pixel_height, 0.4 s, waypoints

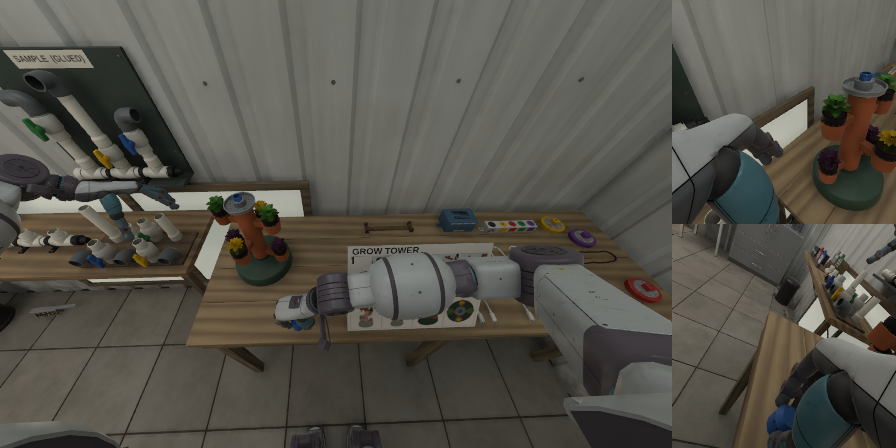R -119 709 220, 0 100 0, -97 0 23, 29, tips 21 32 153, 30 81 155, 6 82 154. L -560 503 460, 38 90 -20, -47 0 -88, 119, tips 22 14 152, 30 -130 154, 6 -130 154. Base. Camera 785, 0 75 66, 100 0 0

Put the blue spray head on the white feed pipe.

R292314105500497500485t503516496i500491497m500496499 L151218282 B500500500
